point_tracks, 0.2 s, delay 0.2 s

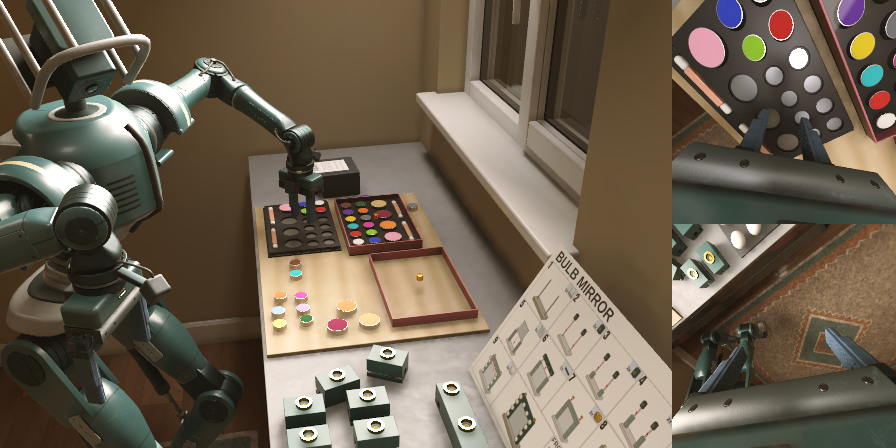R -276 175 870, 3 88 48, -21 47 -86, 110. L -86 -23 1753, 2 88 48, 78 28 -55, 42. Base. Camera 878, -3 -88 -48
0: (100.4, 281.7, 0.812)
1: (142.1, 329.8, 0.925)
2: (92.4, 395.7, 0.814)
10: (299.5, 171.6, 1.695)
11: (310.8, 217.5, 1.736)
12: (292.7, 210.9, 1.770)
base: (0.000, 0.000, 0.000)

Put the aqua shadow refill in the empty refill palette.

0: (100.5, 281.7, 0.812)
1: (142.2, 329.8, 0.925)
2: (92.5, 395.7, 0.814)
10: (295.5, 187.9, 1.612)
11: (307.8, 235.7, 1.653)
12: (288.8, 228.4, 1.687)
